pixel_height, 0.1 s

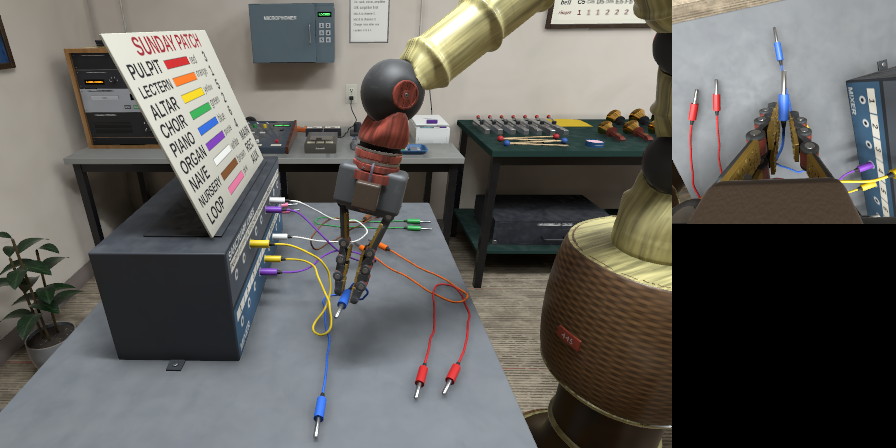R 17 350 542, -20 97 -12, -96 -16 25, 12. Base. Camera 494, 0 42 91, 100 1 0

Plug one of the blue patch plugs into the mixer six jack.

R347252172505531508488 B500500500
